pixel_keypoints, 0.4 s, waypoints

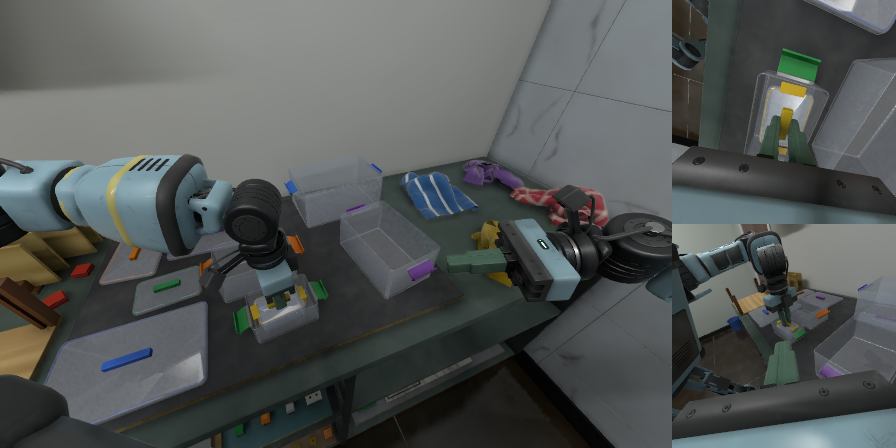R 177 59 367, -96 13 24, 10 -64 76, 0. L -110 142 473, 1 77 64, -47 -57 68, 12. Base. Camera 484, 0 -76 -64

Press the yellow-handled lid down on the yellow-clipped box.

R711546499 L430543493441602486444614503 B500500500
